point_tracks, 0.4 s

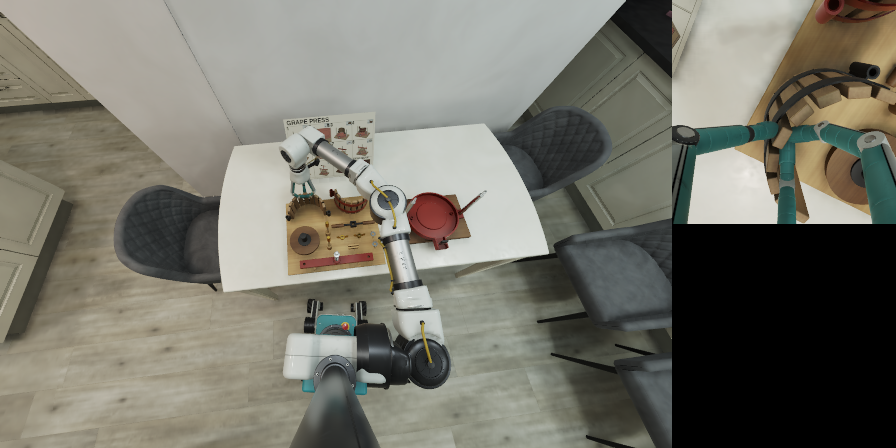R -139 -130 1006, 0 39 92, 11 92 -39, 4, tips 0 -12 197, 4 6 197, -4 6 197. Base. Camera 1770, 0 -39 -92
0: (300.2, 178.7, 0.895)
1: (303.9, 191.7, 1.010)
2: (304.2, 196.3, 1.001)
3: (0.000, -0.012, 0.197)
4: (0.004, 0.006, 0.197)
5: (-0.004, 0.006, 0.197)
base: (0.000, 0.000, 0.000)

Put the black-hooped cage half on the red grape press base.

0: (299.4, 175.4, 0.873)
1: (303.1, 185.6, 0.995)
2: (303.9, 197.3, 0.972)
3: (0.000, 0.020, 0.184)
4: (-0.022, -0.020, 0.180)
5: (0.023, -0.020, 0.179)
